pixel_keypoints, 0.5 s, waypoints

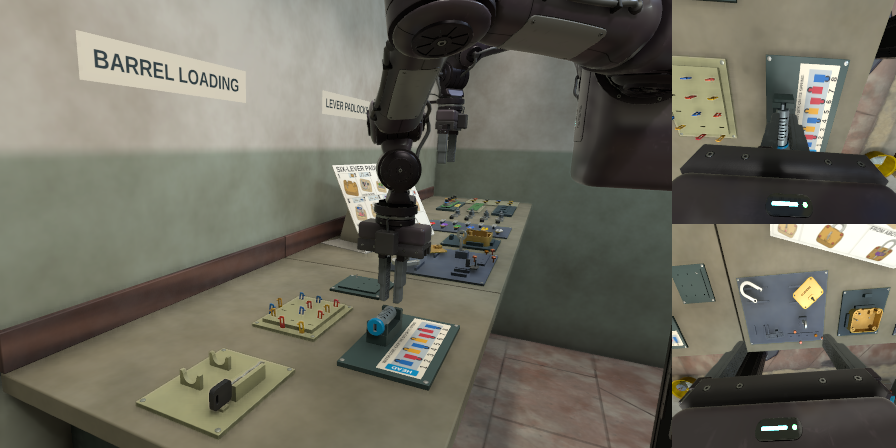R 293 -174 1146, -2 98 19, 43 -16 89, 110. L 93 117 726, -3 98 19, 88 11 -46, 13. Base. Camera 325, 3 -98 -19

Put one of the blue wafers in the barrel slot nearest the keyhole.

R612331501 L522490528523596516514588535 B500500500
